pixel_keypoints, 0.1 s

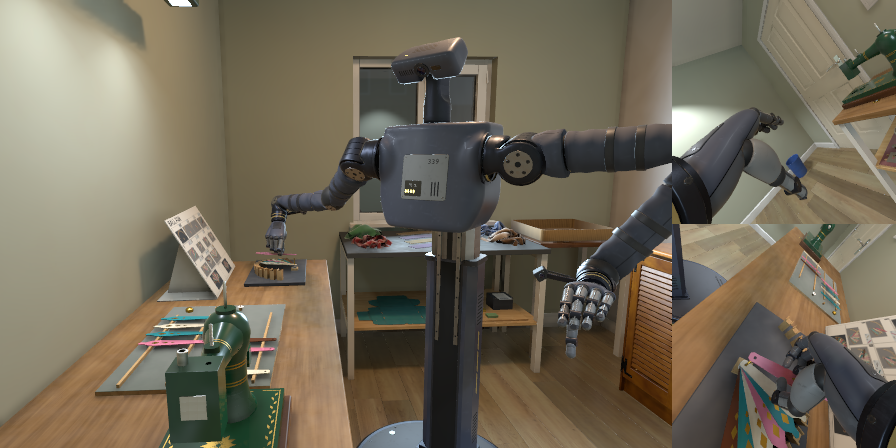R -219 126 1703, 1 99 17, -4 17 -99, 8, tips 18 29 107, 18 60 108, 7 44 70, -10 40 63, -21 40 57. L 397 192 729, -43 78 -46, 42 62 66, 96, tips 15 12 123, 21 -106 124, 4 -106 125, -13 -107 122, -28 -104 102. Base. Camera 459, -1 -99 -16

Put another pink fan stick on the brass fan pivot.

R443503501445547498444548505t500501499i500498499m500500500r500500501l500500500 L742579500 B500500500
